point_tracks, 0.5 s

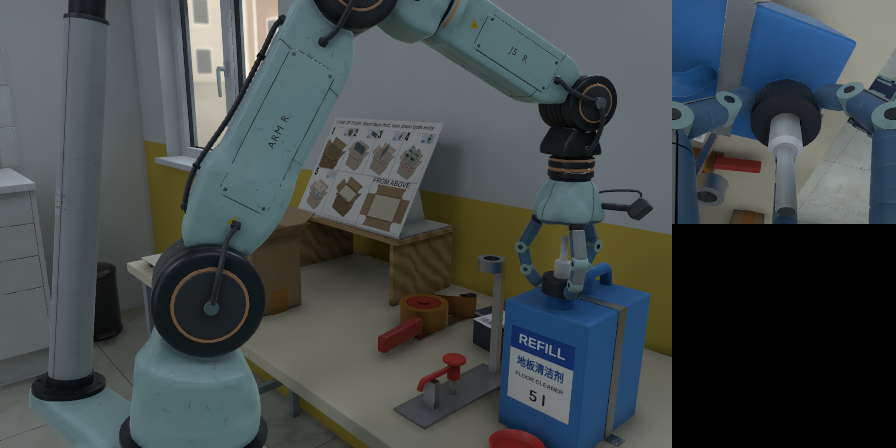R 327 81 799, 2 97 24, -89 12 -43, 53, tips 0 -33 146, 31 17 146, -29 18 146. Base. Camera 524, -1 -97 -24
0: (567.4, 197.9, 0.770)
1: (578.2, 275.1, 0.814)
2: (542.1, 283.5, 0.783)
3: (0.000, -0.033, 0.146)
4: (0.031, 0.017, 0.146)
5: (-0.029, 0.018, 0.146)
base: (0.000, 0.000, 0.000)

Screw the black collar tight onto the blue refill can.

0: (567.0, 198.0, 0.769)
1: (560.5, 271.0, 0.833)
2: (559.6, 288.5, 0.763)
3: (0.000, -0.037, 0.146)
4: (0.032, 0.019, 0.146)
5: (-0.032, 0.019, 0.146)
